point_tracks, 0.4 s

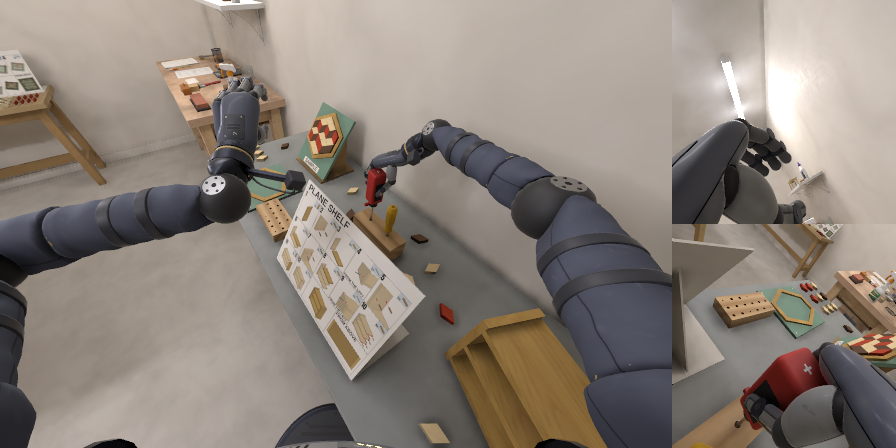R 129 -110 741, -10 72 69, -86 -41 31, 20, tips 46 33 118, 15 71 124, 4 65 123, -12 61 120, -28 68 109. L -146 -219 476, 1 -46 89, 0 89 46, 42, tips 15 -19 124, 21 -75 125, 4 -75 125, -13 -75 121, -28 -77 110. Base. Head 0 47. Camera 670, 0 -68 -73
0: (386.3, 151.2, 0.659)
1: (382.7, 189.6, 0.735)
2: (370.8, 184.8, 0.747)
3: (0.046, 0.033, 0.118)
4: (0.015, 0.071, 0.124)
5: (0.004, 0.065, 0.123)
6: (-0.012, 0.061, 0.120)
7: (-0.028, 0.068, 0.109)
10: (239.4, 116.4, 0.370)
11: (263.4, 129.1, 0.490)
12: (259.0, 94.8, 0.462)
13: (0.015, -0.019, 0.124)
14: (0.021, -0.075, 0.125)
15: (0.004, -0.075, 0.125)
16: (-0.013, -0.075, 0.121)
17: (-0.028, -0.077, 0.110)
base: (0.000, 0.000, 0.000)
head: (0.000, 0.821)

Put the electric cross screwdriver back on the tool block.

0: (384.3, 162.1, 0.684)
1: (378.9, 197.2, 0.762)
2: (371.6, 194.2, 0.770)
3: (0.032, 0.077, 0.092)
4: (0.020, 0.038, 0.111)
5: (0.005, 0.054, 0.119)
6: (-0.012, 0.060, 0.120)
10: (239.3, 116.4, 0.370)
11: (263.3, 129.2, 0.490)
12: (258.9, 94.8, 0.462)
14: (0.021, -0.076, 0.125)
15: (0.005, -0.076, 0.124)
17: (-0.028, -0.078, 0.110)
